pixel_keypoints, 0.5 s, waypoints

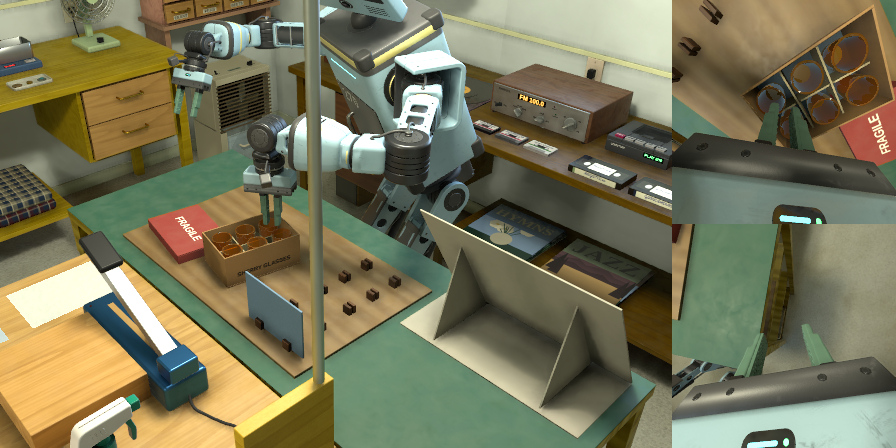R -453 -339 2112, -22 97 8, -90 -23 37, 50. L -147 -11 1614, 0 89 46, -97 -10 21, 16. Base. Camera 966, 0 -85 -53

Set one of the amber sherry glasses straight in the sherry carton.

R358272500359334500341328500 L434440512429510512444512512 B500500500
